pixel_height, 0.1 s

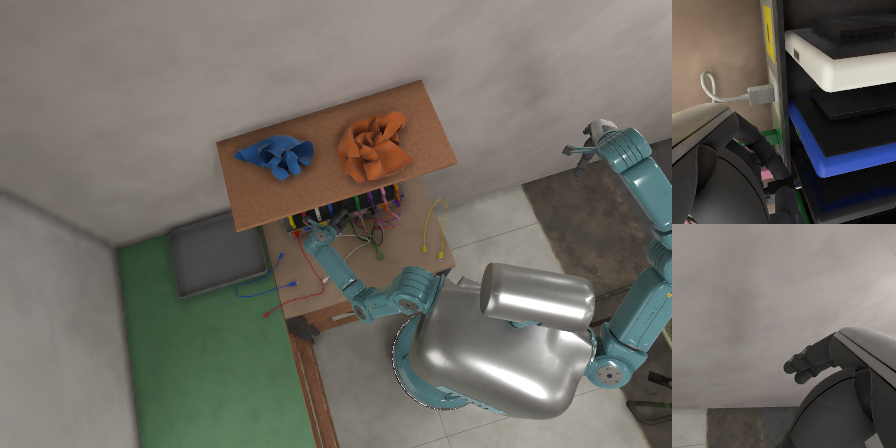R 511 999 516, 0 100 0, 39 0 92, 96, tips 15 -12 123, 21 106 124, 4 106 125. L -96 1557 594, 59 8 80, -1 -99 10, 1, tips 16 -36 105, 19 -58 109, 6 -45 63. Base. Camera 1653, -9 94 33, 100 9 0

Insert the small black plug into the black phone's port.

R583150654 L347209095500499502499t506484491i503517489m500500500 B500500500
